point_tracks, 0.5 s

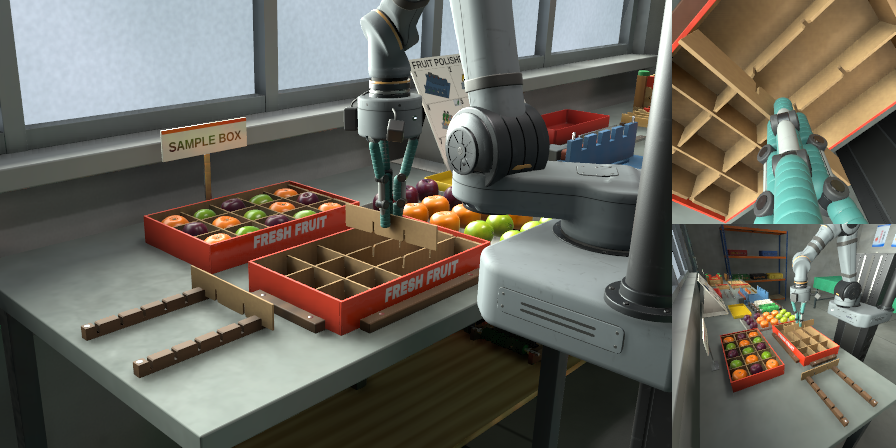R 88 -9 1250, 2 96 29, 71 -22 67, 8. Base. Camera 497, 1 -95 -33
0: (389.1, 144.5, 1.215)
1: (383.6, 219.4, 1.240)
2: (395.1, 215.7, 1.259)
base: (0.000, 0.000, 0.000)

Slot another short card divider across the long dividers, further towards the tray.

0: (387.1, 153.7, 1.223)
1: (382.4, 228.1, 1.248)
2: (393.6, 224.3, 1.266)
